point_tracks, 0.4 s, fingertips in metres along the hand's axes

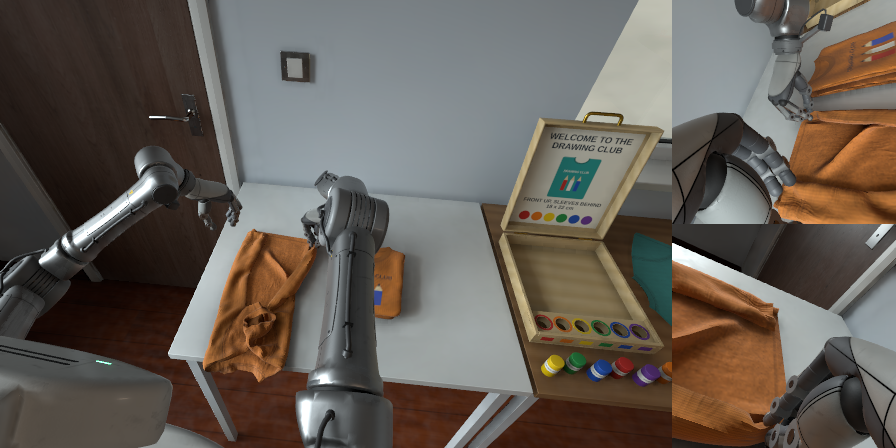R -65 55 1135, -4 72 70, -79 -44 42, 0, tips 17 40 135, 26 53 135, 8 54 136, -11 52 132. L -303 -3 991, -4 72 70, -87 32 -37, 32, tips 15 -26 134, 25 -75 136, 6 -75 135, -11 -75 132. Base. Camera 863, 4 -72 -70
0: (313.5, 212.1, 1.052)
1: (316.2, 242.5, 1.131)
2: (311.2, 239.5, 1.140)
3 thumb: (0.017, 0.040, 0.135)
4 index: (0.026, 0.053, 0.135)
5 middle: (0.008, 0.054, 0.136)
6 ring: (-0.011, 0.052, 0.132)
10: (213.0, 186.8, 0.907)
11: (211.8, 225.1, 0.981)
12: (231.2, 218.9, 1.001)
13 thumb: (0.015, -0.026, 0.134)
14 index: (0.025, -0.075, 0.136)
15 middle: (0.006, -0.075, 0.135)
16 ring: (-0.011, -0.075, 0.132)
base: (0.000, 0.000, 0.000)

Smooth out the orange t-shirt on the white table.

0: (311.9, 201.4, 1.054)
1: (314.0, 232.2, 1.134)
2: (309.0, 229.1, 1.142)
3 thumb: (0.021, 0.074, 0.119)
4 index: (0.020, 0.035, 0.127)
5 middle: (0.006, 0.043, 0.130)
15 middle: (0.006, -0.074, 0.135)
